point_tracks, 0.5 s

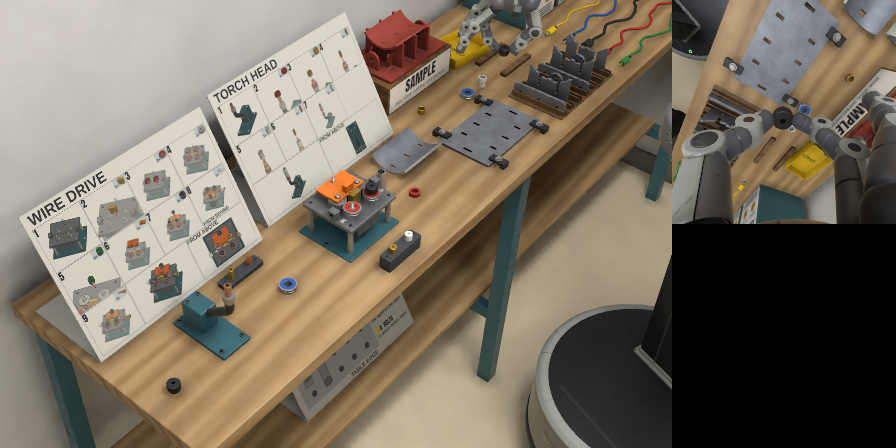R 375 -399 2153, -6 73 69, -98 -16 9, 19, tips 0 -24 175, 30 94 176, 0 19 177, -30 95 176. Base. Camera 2221, 0 -74 -68
0: (513.7, -4.7, 2.071)
1: (512.7, 44.4, 2.152)
2: (495.0, 41.9, 2.155)
3: (0.000, -0.024, 0.175)
4: (0.030, 0.094, 0.176)
5: (0.000, 0.019, 0.177)
6: (-0.030, 0.095, 0.176)
base: (0.000, 0.000, 0.000)

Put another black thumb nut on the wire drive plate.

0: (492.2, 14.1, 1.979)
1: (488.9, 64.3, 2.060)
2: (477.2, 63.3, 2.060)
3: (0.000, -0.013, 0.171)
4: (0.030, 0.094, 0.177)
5: (0.000, 0.003, 0.171)
